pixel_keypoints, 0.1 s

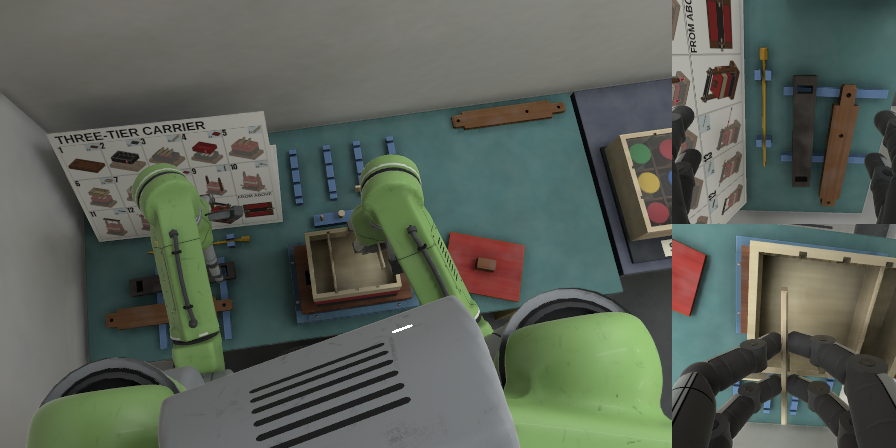R 69 21 1033, -2 26 97, -96 26 -8, 0, tips 18 -7 147, 18 8 146, -18 8 146, -18 -8 146. L -240 27 1095, 1 26 96, 15 95 -26, 126, tips 18 74 147, 18 -74 147, -18 -74 147, -18 74 147. Base. Camera 1235, -1 -26 -96

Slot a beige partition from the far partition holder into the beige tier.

R544510496543534496531538496t500511495i500485493m500486494r500514493 L353495500372579500365465500i500500500m500500500 B500500500
